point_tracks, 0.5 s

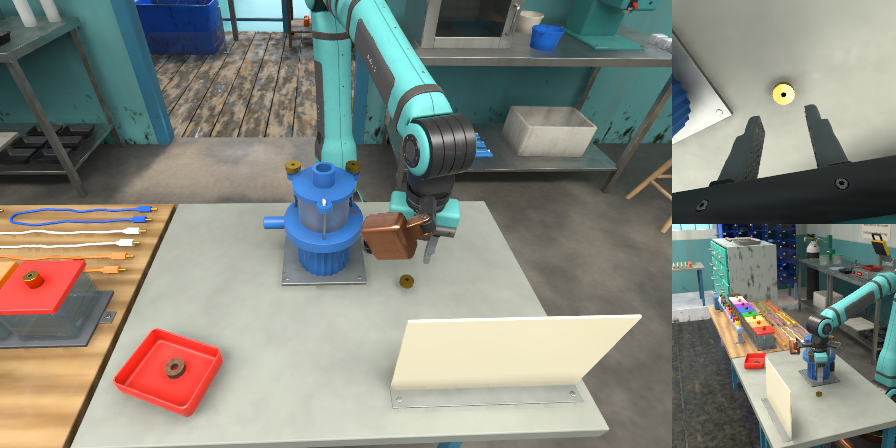R 143 54 679, -2 74 67, 98 15 -14, 39. Camera 582, 2 -75 -66
0: (424.3, 201.7, 0.598)
1: (396.4, 249.9, 0.683)
2: (428.8, 255.1, 0.675)

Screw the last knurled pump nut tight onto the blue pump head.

0: (419.4, 220.6, 0.627)
1: (393.7, 268.5, 0.705)
2: (423.9, 266.6, 0.710)
